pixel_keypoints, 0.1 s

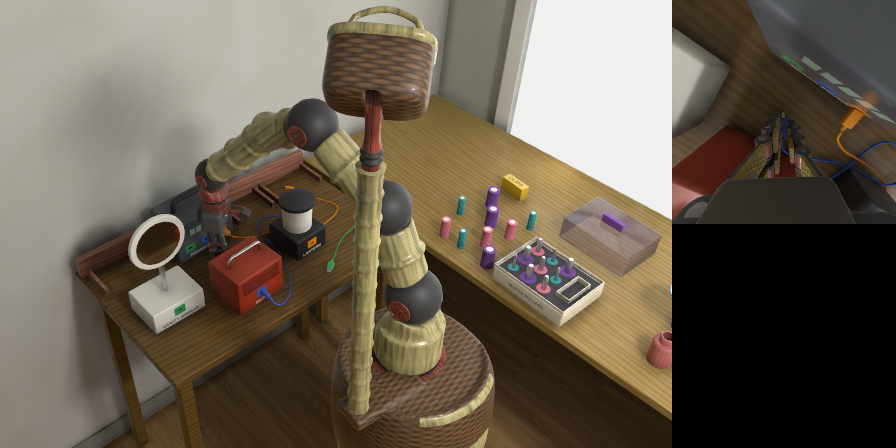R -313 88 2042, -1 76 65, 17 -64 75, 8. Base. Camera 2221, 2 -76 -65

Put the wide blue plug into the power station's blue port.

R383494502386549503388541500 B500500500
